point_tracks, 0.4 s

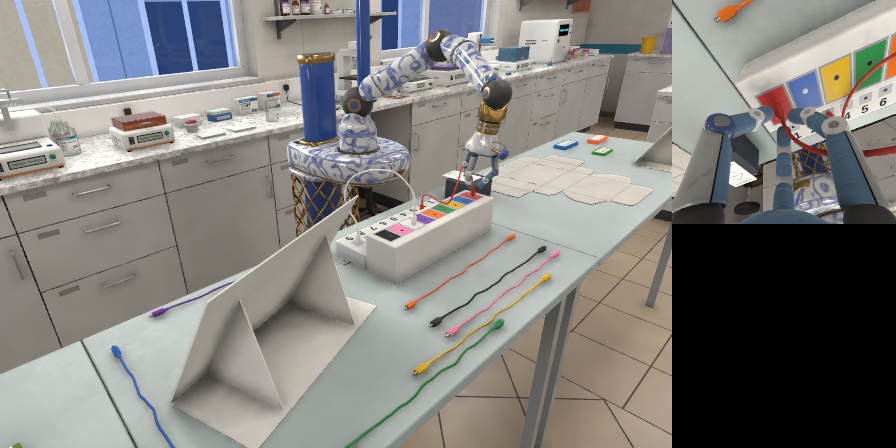R 396 -121 1263, -12 89 45, -97 -20 12, 19, tips 0 -23 147, 13 7 147, -13 8 147. Base. Camera 593, -4 -90 -42
0: (482.7, 141.2, 1.209)
1: (478.3, 182.5, 1.260)
2: (464.7, 180.0, 1.265)
3: (0.000, -0.023, 0.147)
4: (0.013, 0.007, 0.147)
5: (-0.013, 0.008, 0.147)
base: (0.000, 0.000, 0.000)

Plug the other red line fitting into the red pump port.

0: (482.8, 141.4, 1.209)
1: (476.0, 182.3, 1.261)
2: (467.1, 180.6, 1.264)
3: (0.000, -0.014, 0.147)
4: (0.007, 0.004, 0.146)
5: (-0.008, 0.005, 0.147)
